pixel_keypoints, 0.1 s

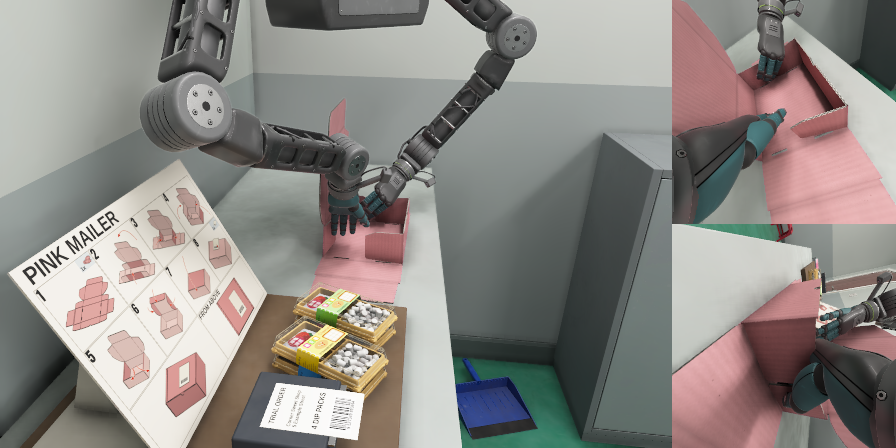R 79 -26 1396, -69 58 43, -22 40 -89, 0, tips 4 42 122, 21 53 125, 6 54 125, -12 55 121. L 29 51 1144, 0 99 12, 2 12 -99, 30, tips 56 -104 74, 27 -144 96, 5 -154 101, -16 -143 100. Base. Camera 1358, 1 -92 -40

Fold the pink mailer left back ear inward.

R562450503529488504528492504t516537480i498477488m500489494r501495498 L511451499512538496511531502i500500500m500500501r498497497 B500500500
